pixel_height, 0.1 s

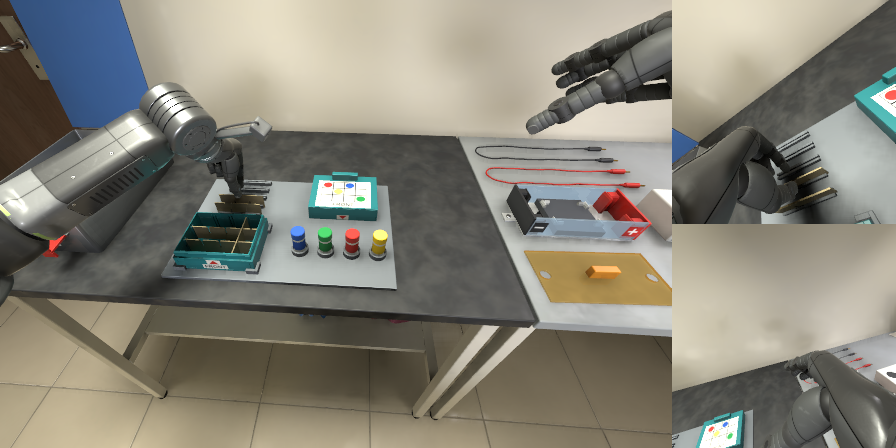R 228 125 313, -55 67 50, 58 -13 81, 96, tips 15 -12 123, 21 106 124, 4 106 125, -13 107 122, -28 104 102. L -200 378 480, 0 100 0, 6 0 -100, 5, tips 15 -32 125, 15 -61 126, 7 -43 74, -10 -40 66, -21 -39 60. Camera 437, 0 71 70, 100 0 0

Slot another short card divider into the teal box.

R553094312500500500500 L238188054500500500501t500500500i500500500m500500500r500500500l500500500
